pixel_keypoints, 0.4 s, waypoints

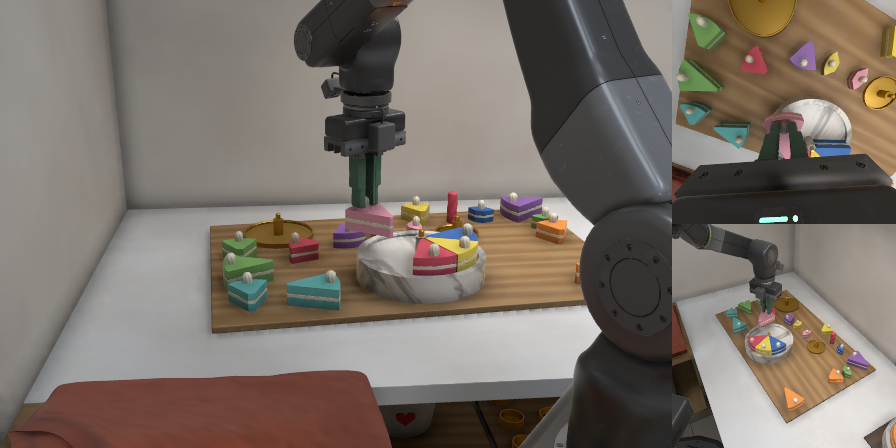R 41 -38 1100, 0 94 34, 79 -21 58, 13. Base. Camera 462, 0 -94 -34

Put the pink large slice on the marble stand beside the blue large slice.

R580311513570434522583434503 B500500500
